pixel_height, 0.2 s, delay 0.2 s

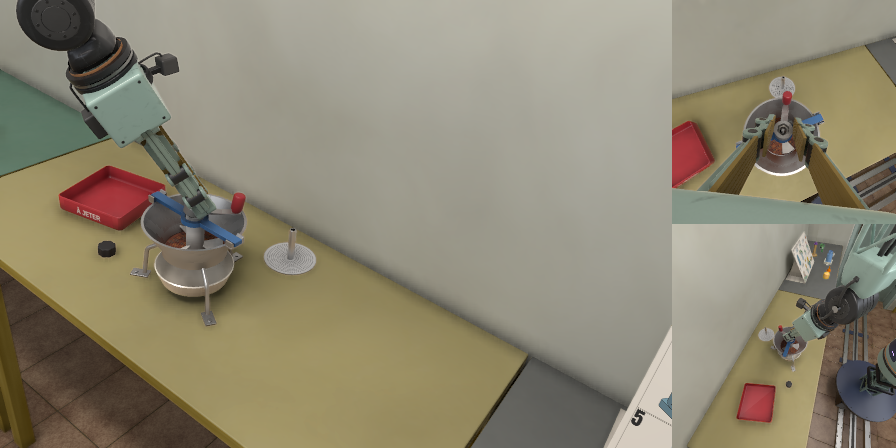R -155 535 842, 45 87 21, 43 0 -90, 36. Camera 714, 7 55 83, 99 -12 0

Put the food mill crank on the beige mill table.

R193194180504500490490
